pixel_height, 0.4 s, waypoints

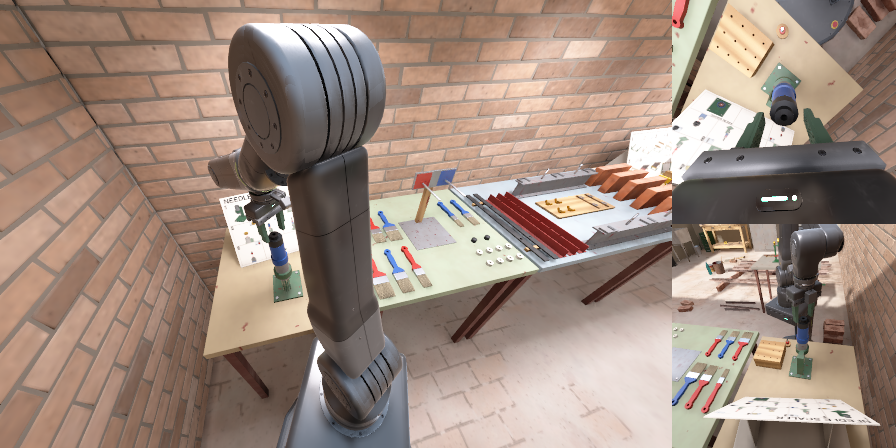R -185 458 487, 0 100 0, -55 0 -84, 55. Base. Camera 768, 0 66 75, 100 0 0

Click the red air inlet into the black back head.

R282232328500474500475 B500500500
